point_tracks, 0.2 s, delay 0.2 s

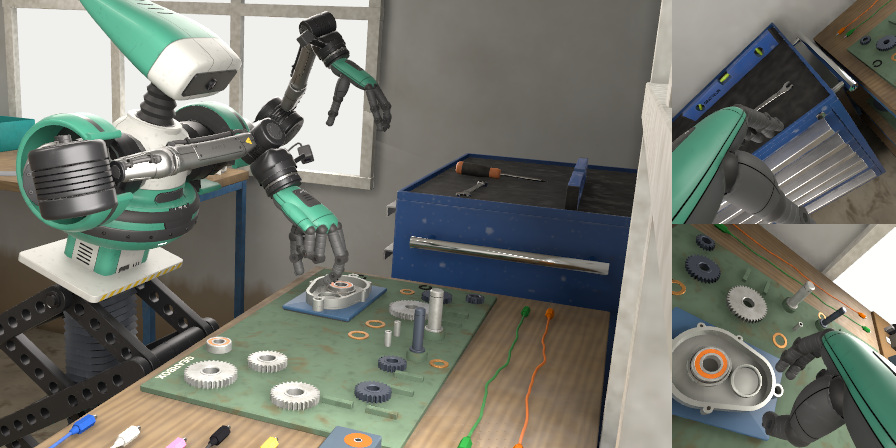R -33 75 1198, -5 97 24, 84 17 -51, 45, tips 15 17 124, 24 77 125, 7 76 125, -10 40 66, -21 39 59. L 42 -214 1601, -5 97 23, -92 -13 37, 96, tips 15 12 123, 21 -106 124, 4 -106 125, -13 -107 122, -28 -104 102. Base. Camera 422, 5 -97 -23
0: (317.9, 196.1, 1.170)
1: (297.7, 266.0, 1.215)
2: (331.4, 274.2, 1.182)
3: (0.015, 0.017, 0.124)
4: (0.024, 0.077, 0.125)
5: (0.007, 0.076, 0.125)
6: (-0.010, 0.040, 0.066)
7: (-0.021, 0.039, 0.059)
10: (357.8, 64.4, 1.574)
11: (329.7, 119.8, 1.623)
12: (380.5, 124.3, 1.580)
13: (0.015, 0.012, 0.123)
14: (0.021, -0.106, 0.124)
15: (0.004, -0.106, 0.125)
16: (-0.013, -0.107, 0.122)
17: (-0.028, -0.104, 0.102)
base: (0.000, 0.000, 0.000)

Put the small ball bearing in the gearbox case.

0: (274.8, 211.6, 1.087)
1: (250.3, 289.2, 1.116)
2: (293.3, 292.1, 1.114)
4: (0.023, 0.077, 0.125)
10: (357.7, 64.7, 1.574)
11: (329.6, 120.2, 1.623)
12: (380.4, 124.7, 1.580)
